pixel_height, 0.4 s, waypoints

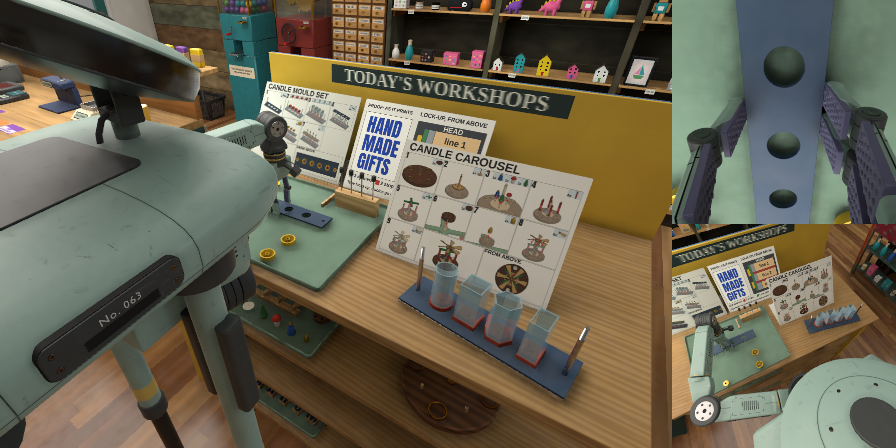R -182 620 1035, 0 100 0, -54 0 -84, 57. Base. Camera 652, -1 56 83, 100 2 0

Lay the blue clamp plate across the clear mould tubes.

R307185128500505500490 B500500500
